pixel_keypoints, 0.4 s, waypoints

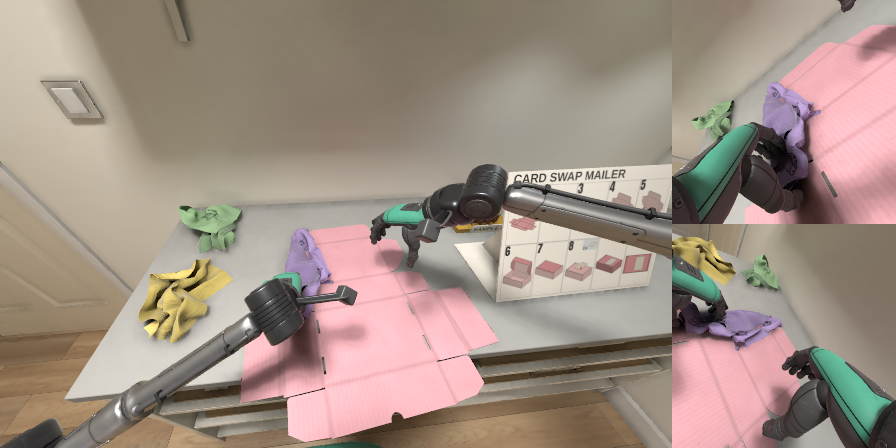R 123 56 495, -1 75 66, -67 -49 55, 78, tips 15 0 125, 21 93 126, 4 94 126, -12 94 122, -27 95 107. L -89 187 498, -2 75 66, 20 65 -73, 60, tips 15 -8 125, 21 -84 126, 4 -83 125, -13 -84 122, -26 -82 111. Base. Head -6 33. Camera 490, 1 -75 -66

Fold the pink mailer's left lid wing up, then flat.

R566471500573555504539520496t500500500i500500500r500500500l500500500 L453576500460647510458604491t500494500i501507500m500508500r500508500l499492498 B500500500 E501500
